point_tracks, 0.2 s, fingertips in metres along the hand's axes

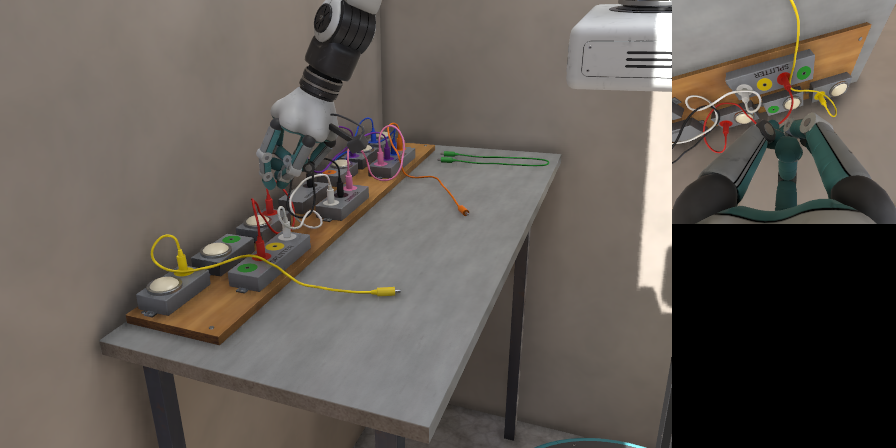R -87 -66 985, -40 84 36, -92 -37 -14, 22, tips 0 20 116, -5 4 132, 9 12 147, 15 -17 87, -13 -5 147. Base. Camera 473, -5 -92 -38
0: (308.4, 110.2, 0.942)
1: (291.6, 185.7, 0.988)
2: (266.2, 175.4, 0.982)
3 thumb: (0.000, 0.020, 0.116)
4 index: (-0.005, 0.004, 0.132)
5 middle: (0.009, 0.012, 0.147)
6 ring: (0.015, -0.017, 0.087)
7 little: (-0.013, -0.005, 0.147)
base: (0.000, 0.000, 0.000)

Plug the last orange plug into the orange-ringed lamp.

0: (312.1, 107.9, 0.949)
1: (297.2, 184.3, 0.992)
2: (271.4, 174.2, 0.987)
3 thumb: (0.000, 0.023, 0.113)
4 index: (-0.014, 0.004, 0.123)
5 middle: (0.008, 0.011, 0.147)
6 ring: (0.012, -0.017, 0.093)
7 little: (-0.014, -0.004, 0.147)
